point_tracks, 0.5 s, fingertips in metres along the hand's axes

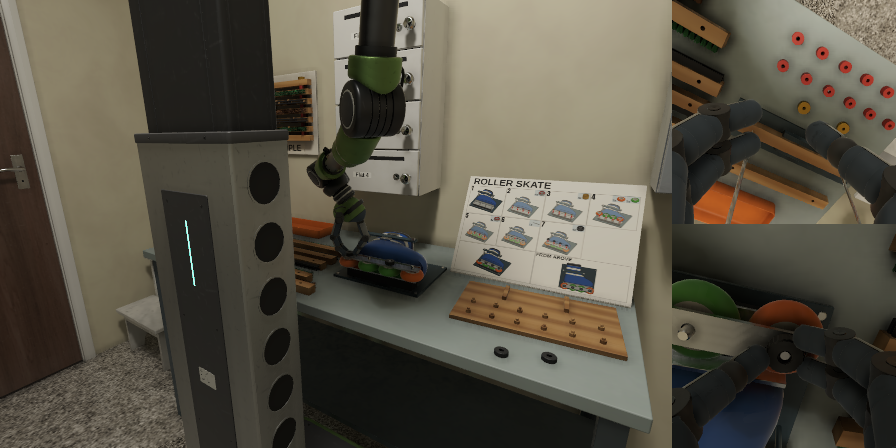R 39 74 1038, 2 96 27, -96 -6 29, 15, tips 0 -18 145, 12 14 146, -12 15 146. L -419 -153 1178, 2 97 26, -98 -3 20, 28, tips 0 23 146, 12 -22 146, -12 -22 146. Base. Camera 426, -3 -97 -26
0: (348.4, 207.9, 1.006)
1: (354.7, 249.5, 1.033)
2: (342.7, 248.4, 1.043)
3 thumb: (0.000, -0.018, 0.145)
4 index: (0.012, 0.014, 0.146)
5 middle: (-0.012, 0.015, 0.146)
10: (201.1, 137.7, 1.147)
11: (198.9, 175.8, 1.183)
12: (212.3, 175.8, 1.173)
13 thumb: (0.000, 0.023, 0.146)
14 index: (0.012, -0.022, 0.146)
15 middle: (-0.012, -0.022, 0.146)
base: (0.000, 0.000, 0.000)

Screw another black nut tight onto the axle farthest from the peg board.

0: (347.8, 207.7, 1.007)
1: (348.4, 250.0, 1.028)
2: (348.6, 247.7, 1.047)
3 thumb: (0.000, -0.007, 0.141)
4 index: (0.012, 0.007, 0.143)
5 middle: (-0.012, 0.007, 0.143)
10: (201.2, 137.8, 1.147)
11: (198.9, 175.8, 1.183)
12: (212.4, 175.8, 1.173)
14 index: (0.012, -0.023, 0.147)
